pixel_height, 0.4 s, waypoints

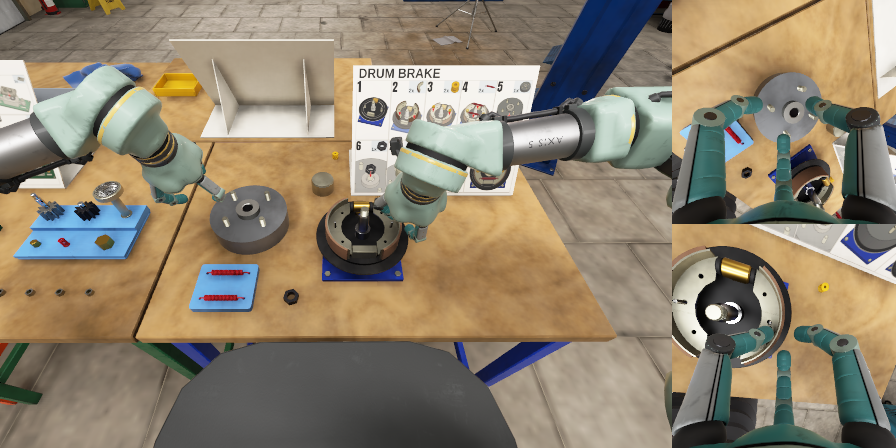R 132 436 372, 7 91 40, 97 2 -24, 28, tips 0 -22 146, 19 11 146, -19 11 147. L -260 403 417, -4 91 42, -8 -42 90, 56, tips 0 36 147, 31 -18 146, -31 -18 147. Base. Head 0 51. Camera 568, 0 78 63, 100 0 0

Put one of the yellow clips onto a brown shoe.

R421196119476486500519t500491500i509505500m491505500 L198187165500500500501t500500500i500500501m500500500 B500500500
